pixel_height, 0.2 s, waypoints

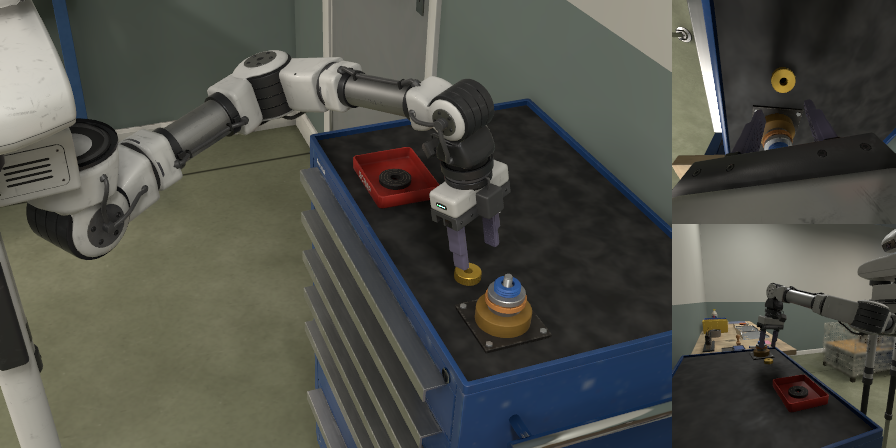R 197 758 1001, 17 98 -1, 73 -12 67, 55. Base. Camera 831, 0 58 81, 100 0 0

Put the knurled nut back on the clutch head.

R470247057496436519500 B500500500
